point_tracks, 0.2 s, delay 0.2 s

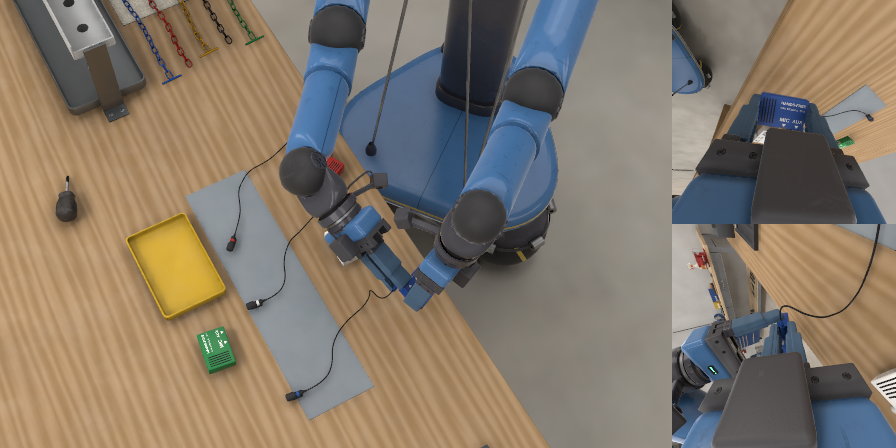R 95 87 1592, 65 74 16, -50 25 83, 11. L 142 97 1601, -25 48 84, -58 62 -53, 64. Camera 1498, -1 -51 -86
0: (346.4, 221.2, 1.573)
1: (401.7, 276.4, 1.579)
2: (390.6, 280.6, 1.606)
10: (452.2, 249.7, 1.500)
11: (411.2, 302.6, 1.579)
12: (439.5, 267.4, 1.623)

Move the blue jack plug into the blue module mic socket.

0: (345.3, 220.0, 1.572)
1: (398.6, 276.1, 1.583)
2: (391.6, 278.7, 1.600)
10: (452.3, 249.6, 1.500)
11: (412.8, 300.4, 1.581)
12: (438.0, 269.2, 1.621)
